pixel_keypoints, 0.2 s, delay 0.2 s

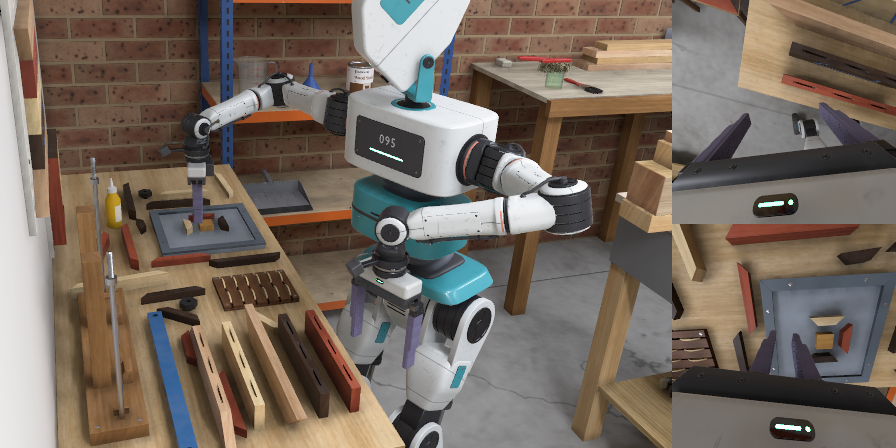R -381 -23 2046, -6 90 42, -15 -43 89, 29. L 90 238 1456, -6 91 42, -69 -34 64, 128. Base. Camera 957, 6 -91 -42

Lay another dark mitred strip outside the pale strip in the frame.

R358450448357519448360507450 L550600500
